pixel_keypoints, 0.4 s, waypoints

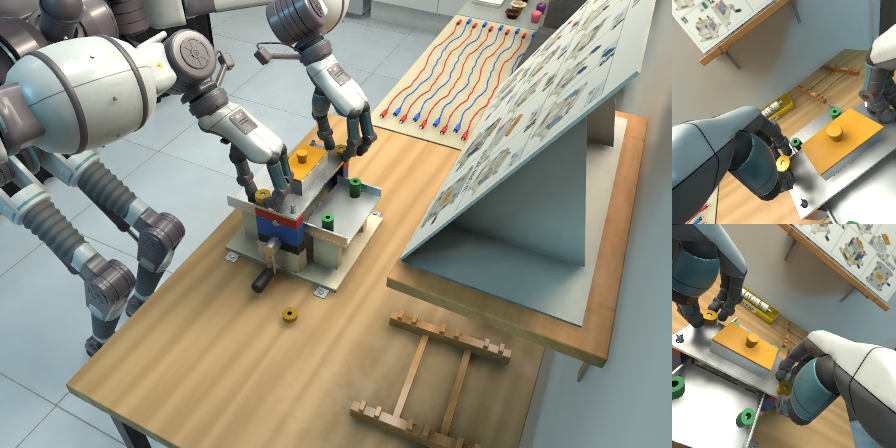R -132 -58 986, -1 74 67, 86 35 -37, 22, tips 19 38 151, 35 81 154, 7 81 152. L 6 -153 1088, -3 73 68, -83 -40 39, 26, tips 22 -37 152, 34 -82 154, 9 -85 154. Base. Camera 1607, 1 -73 -68

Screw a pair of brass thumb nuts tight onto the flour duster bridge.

R419365497415450490435450507t503502502i498497501m502502502 L503302499491383490512382509t500499501i500500500m500505500 B500500500
